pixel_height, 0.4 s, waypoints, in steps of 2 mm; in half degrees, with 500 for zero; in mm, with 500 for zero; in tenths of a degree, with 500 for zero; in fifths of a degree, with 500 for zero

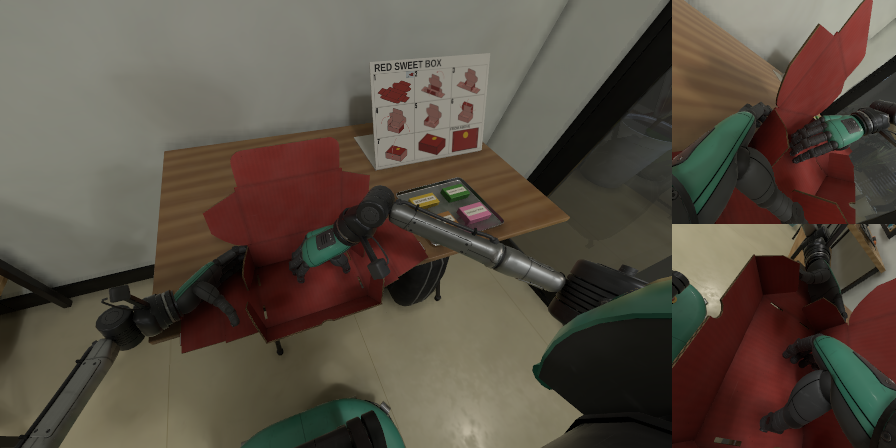R 2 524 289, 9 99 9, -98 10 -16, 86, tips 15 -3 125, 21 97 125, 4 98 125, -12 97 122, -28 97 106. L -141 497 248, 99 11 -4, -4 -3 -100, 96, tips 15 33 109, 22 -128 108, 4 -128 111, -12 -128 107, -29 -123 86. Base. Head -20 41. Camera 1246, 4 77 63, 100 -6 0

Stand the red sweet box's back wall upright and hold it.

R324266374500500497510t500489497i500511498m501515498r500511499l500509495 L251284370496500496500t500500500i499504502m500500500r500500500l499500500 B500500500
